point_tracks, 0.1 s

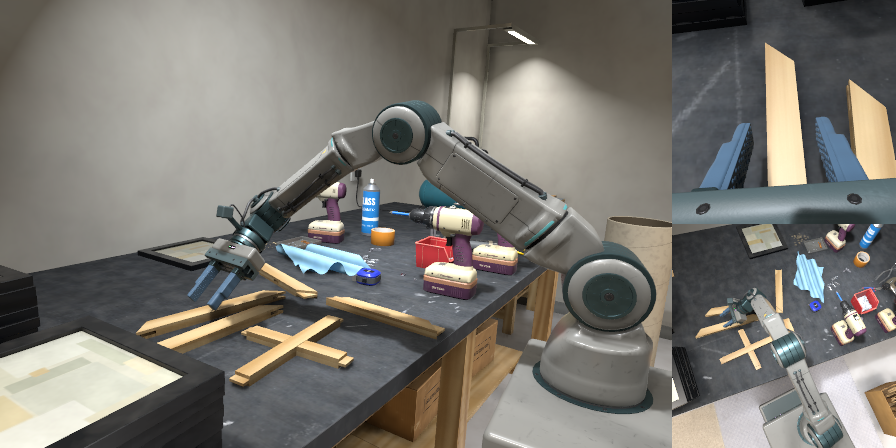R -247 140 893, -49 74 -46, -79 -16 59, 50. Base. Camera 402, 3 -98 -20
0: (241.1, 248.7, 0.948)
1: (215.8, 301.9, 0.872)
2: (192.4, 292.5, 0.913)
base: (0.000, 0.000, 0.000)

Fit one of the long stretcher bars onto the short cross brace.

0: (254.2, 255.0, 0.980)
1: (231.0, 306.9, 0.904)
2: (207.7, 297.6, 0.945)
base: (0.000, 0.000, -0.001)
